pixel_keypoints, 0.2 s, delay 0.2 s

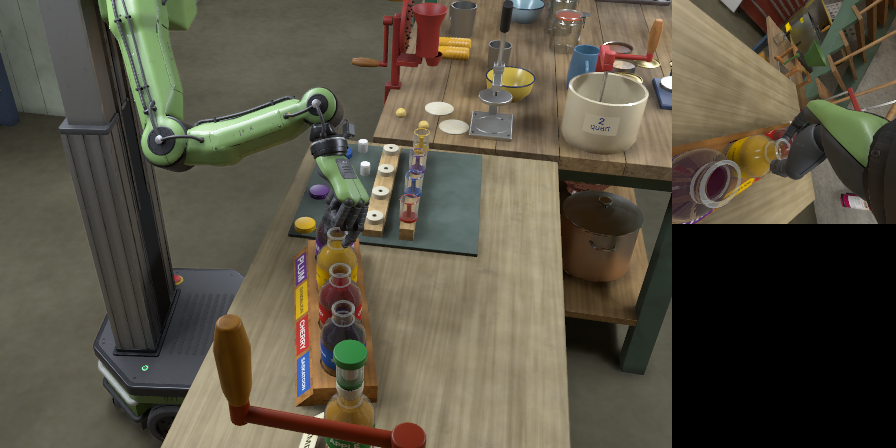R 2 19 1286, -27 90 35, 66 44 -61, 18, tips 17 24 124, 16 69 126, 6 45 63, -10 44 56. Base. Camera 941, -1 -81 -59

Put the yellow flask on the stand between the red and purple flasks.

R519422500495510497504520504t499520495i502480494m500500500r500500500 B500500500
